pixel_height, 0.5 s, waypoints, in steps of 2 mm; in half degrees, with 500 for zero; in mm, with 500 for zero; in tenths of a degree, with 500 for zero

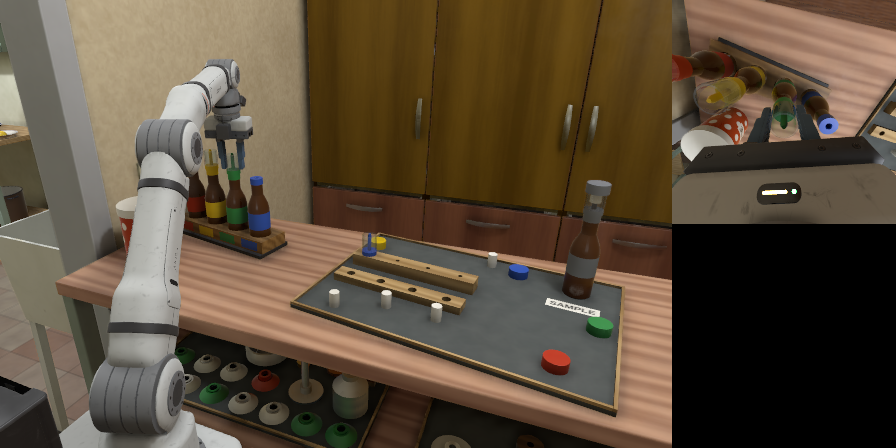R -271 312 1179, 1 100 8, 99 0 -13, 35. Base. Camera 1662, 0 38 93, 100 1 0

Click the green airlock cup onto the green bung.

R232162676500500500519 B500500500
